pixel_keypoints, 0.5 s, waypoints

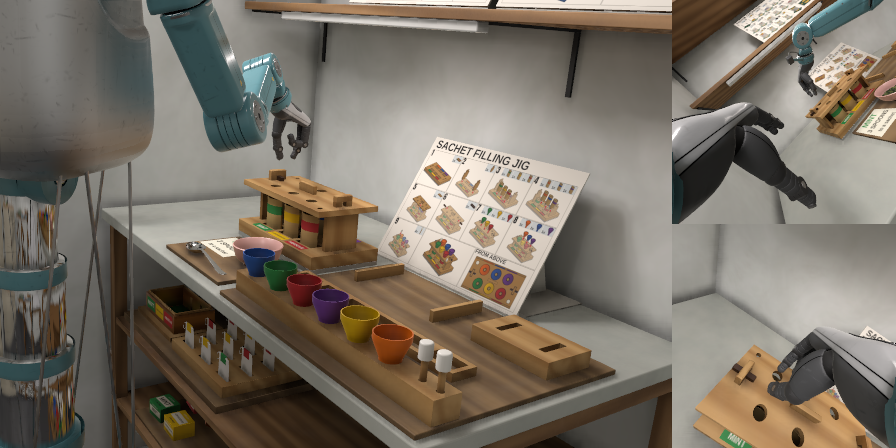R -111 -160 1679, -18 88 43, 81 -11 57, 10, tips 15 29 124, 15 64 126, 7 43 74. L -489 -219 1691, 43 82 36, -86 50 -10, 96, tips 15 12 123, 21 -106 124, 4 -106 125. Base. Camera 495, 7 -96 -26

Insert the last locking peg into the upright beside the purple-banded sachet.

R461319481445396477460394484t500488500i500512500m500500500 L259287500 B500500500
